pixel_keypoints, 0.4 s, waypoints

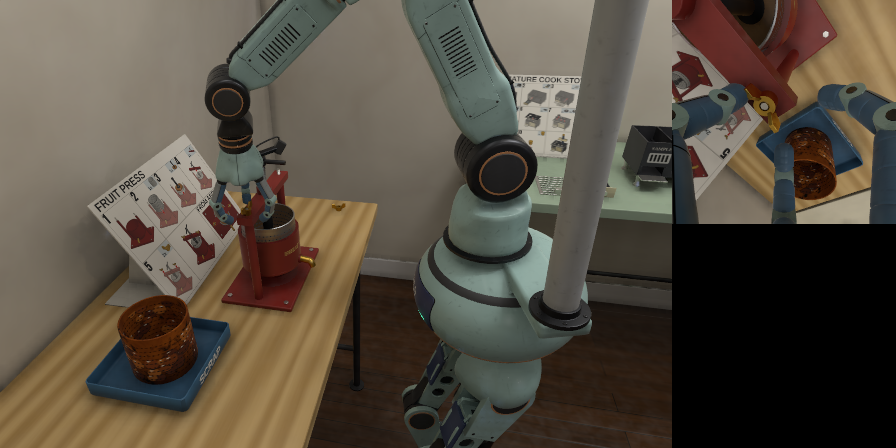R -180 -27 938, -1 76 65, 13 65 -75, 60, tips 0 -39 147, 33 19 147, -32 19 146. Base. Camera 1506, -2 -86 -51

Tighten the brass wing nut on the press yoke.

R402397519410464502410487517t500511500i490494500m510494500 B500500500
